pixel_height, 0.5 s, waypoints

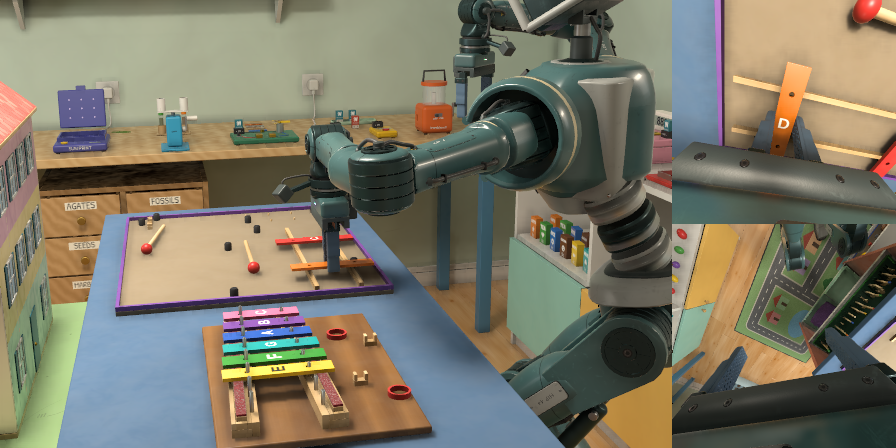R 297 277 1951, 0 100 0, -55 0 -84, 110. L -16 471 1476, 2 100 0, -19 0 98, 25. Base. Camera 505, 0 26 96, 100 2 0

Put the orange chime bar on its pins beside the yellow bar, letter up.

R473108228 L324234105500500501475 B500500500
